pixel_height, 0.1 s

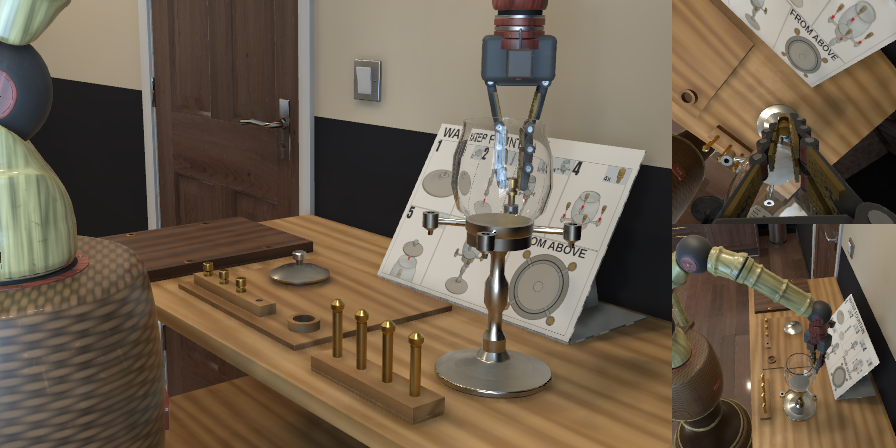R 235 196 1140, 1 100 1, 99 -1 -15, 14. Camera 446, 0 23 97, 100 0 0

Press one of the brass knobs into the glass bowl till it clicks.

R512176245500500500486
